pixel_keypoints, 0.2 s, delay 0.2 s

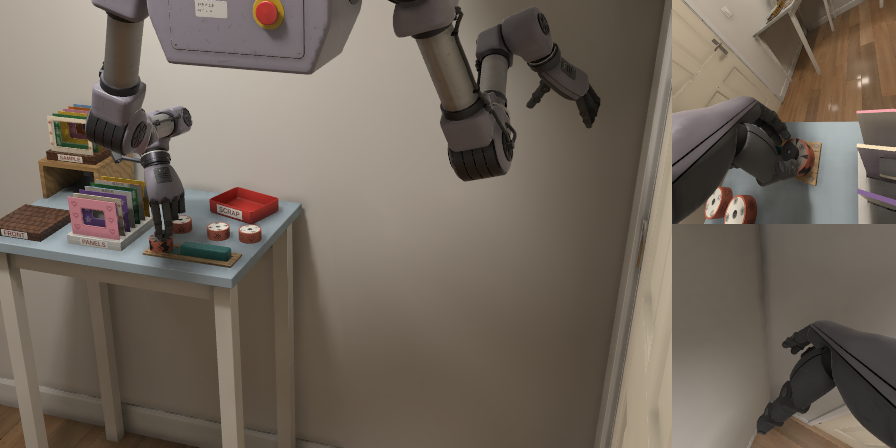R 461 -239 1735, -1 61 79, 98 17 -11, 96, tips 15 -12 123, 26 105 124, 5 106 125, -16 106 122, -40 102 103. L -389 10 1867, 1 92 40, -38 -37 85, 31, tips 16 -26 124, 23 -72 125, 5 -72 125, -11 -40 65, -27 -38 60. Base. Camera 816, 1 -92 -40

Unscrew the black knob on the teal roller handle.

R735260500693319500750332500 L321437502323504504326520500t499503501i500501500m500501500r500500501l500500499 B500500500
